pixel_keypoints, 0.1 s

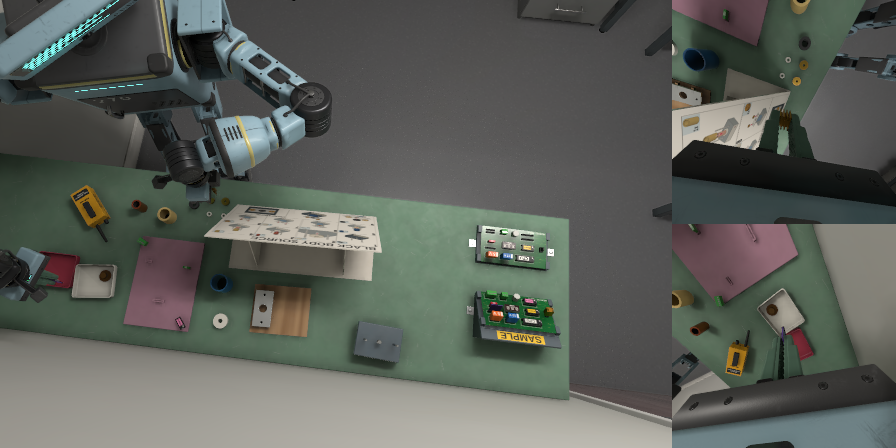R -714 137 1069, -1 23 97, -39 90 -22, 3. L -326 -87 1116, 0 23 97, -3 -97 23, 14. Base. Camera 1302, 0 -23 -97

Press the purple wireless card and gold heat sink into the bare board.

R181571500217576499214584501 L361426500375444499375455502 B505519504
